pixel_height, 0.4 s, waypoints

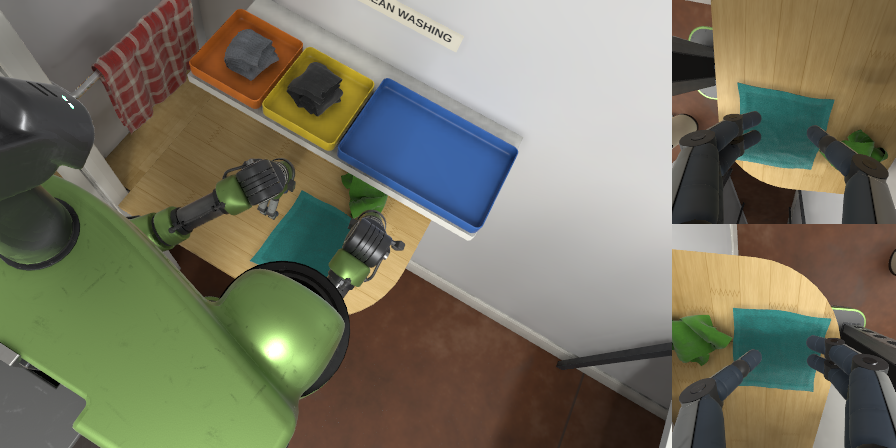R 183 1080 362, 0 100 -1, -34 -1 -94, 49, tips 0 -34 146, 12 33 147, -12 33 147. L -22 1080 479, 0 100 0, 45 0 89, 50, tips 0 34 146, 12 -33 147, -12 -33 147. Base. Camera 1284, 11 93 36, 99 -11 0

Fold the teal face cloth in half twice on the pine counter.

R349261053500500500501t500500500i500500500m500500500 L283221054500502500501t500500500i500500500m500500500 B500500500
